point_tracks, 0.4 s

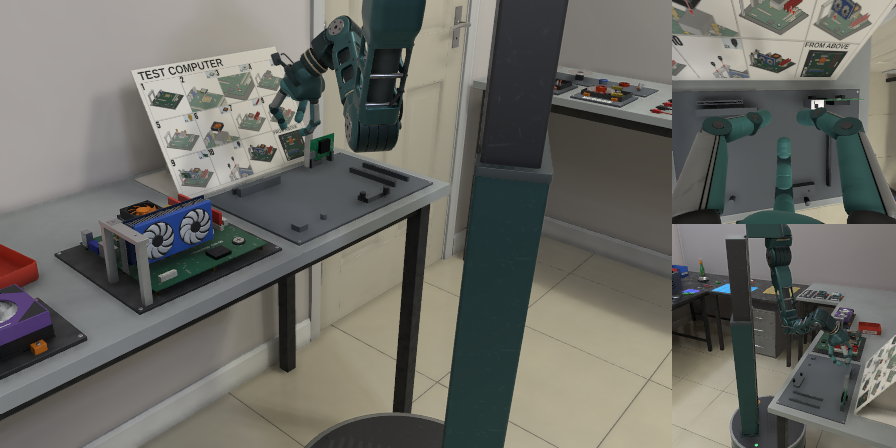R -93 -229 1502, -20 67 72, 95 -6 32, 35, tips 0 -26 152, 23 13 152, -22 13 152. Base. Camera 579, 2 -90 -43
0: (302.9, 79.3, 1.416)
1: (282.6, 122.8, 1.493)
2: (306.0, 122.5, 1.510)
3: (0.000, -0.026, 0.152)
4: (0.023, 0.013, 0.152)
5: (-0.022, 0.013, 0.152)
base: (0.000, 0.000, 0.000)

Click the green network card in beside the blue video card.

0: (316.3, 65.9, 1.513)
1: (301.5, 114.8, 1.569)
2: (323.7, 113.7, 1.586)
4: (0.023, 0.014, 0.152)
5: (-0.022, 0.013, 0.153)
